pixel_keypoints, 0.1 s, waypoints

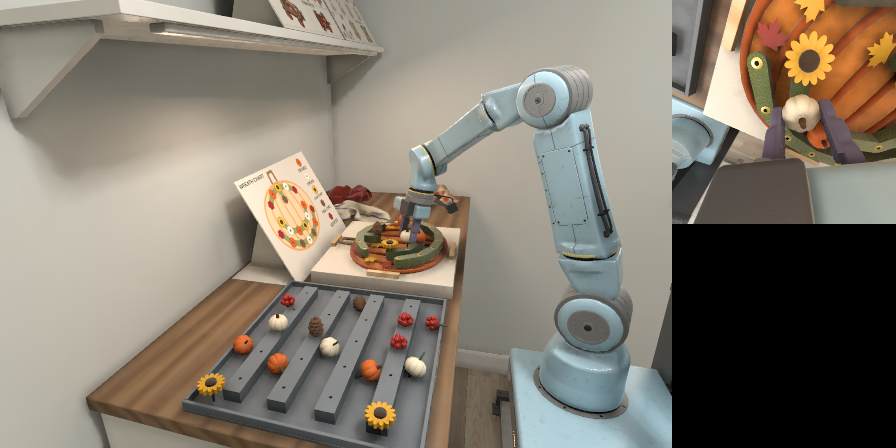R 192 32 1064, -15 95 26, -42 -30 85, 34. Base. Camera 1363, -4 -94 -34

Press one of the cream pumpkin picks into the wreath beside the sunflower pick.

R584453502577524516572519488 B500499500
